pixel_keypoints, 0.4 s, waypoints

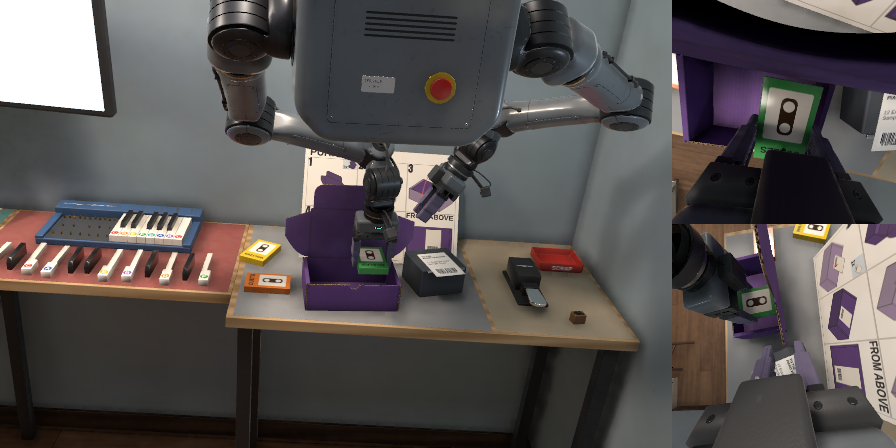R 208 -27 1651, -59 76 29, -10 -42 90, 29. L 83 85 1607, -8 84 54, 99 2 12, 68. Base. Camera 835, 8 -91 -41

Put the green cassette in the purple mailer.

R616424500 L538520516547583514517582515
